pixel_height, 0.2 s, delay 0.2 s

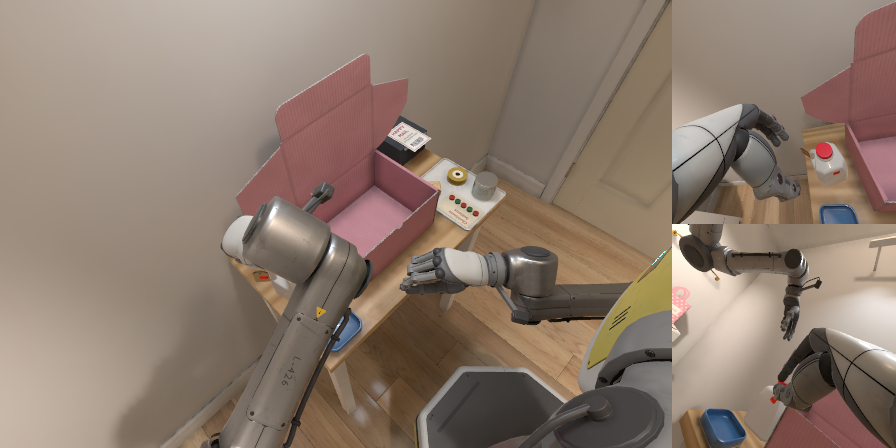R 79 680 333, -82 57 1, -57 -82 1, 0, tips 17 39 132, 18 59 133, 7 47 79, -11 43 71. L -155 535 334, 10 98 19, 88 0 -47, 64, tips 12 -11 134, 25 -91 136, 6 -91 135, -11 -44 72. Base. Camera 860, -7 81 59, 100 9 0

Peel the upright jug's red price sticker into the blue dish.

R407286180500500500511t499492502i498510503m500501501r500500501 L284246280478504511501t500500500i500500500m500500500r500501500 B500500500
